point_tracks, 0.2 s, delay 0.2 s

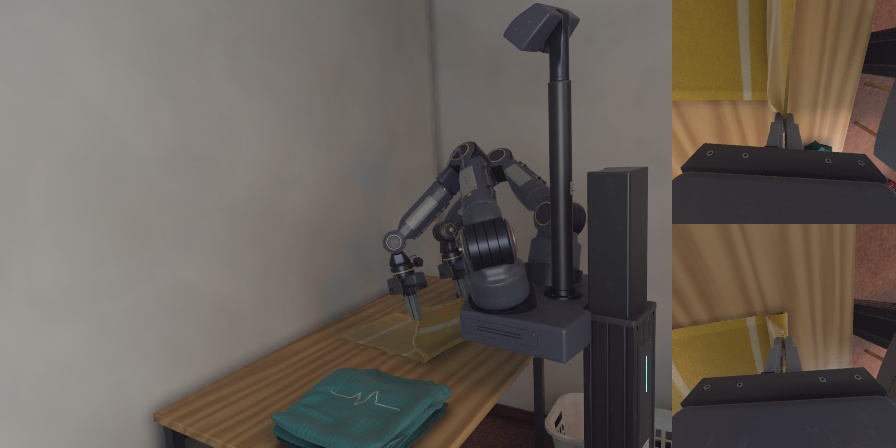R 417 238 1712, 26 96 -5, 64 -21 -74, 4. L 232 266 1529, 27 96 -5, 65 -22 -73, 3. Base. Camera 1404, -8 -99 -15
0: (453.0, 260.5, 1.718)
1: (460.2, 296.6, 1.721)
2: (466.2, 295.8, 1.703)
10: (403.5, 274.7, 1.535)
11: (417.9, 314.2, 1.521)
12: (411.9, 315.0, 1.537)
base: (0.000, 0.000, 0.000)

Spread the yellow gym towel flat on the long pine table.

0: (439.8, 266.4, 1.760)
1: (452.5, 300.8, 1.745)
2: (457.0, 299.1, 1.731)
10: (389.5, 282.8, 1.580)
11: (407.9, 319.5, 1.551)
12: (403.1, 321.3, 1.566)
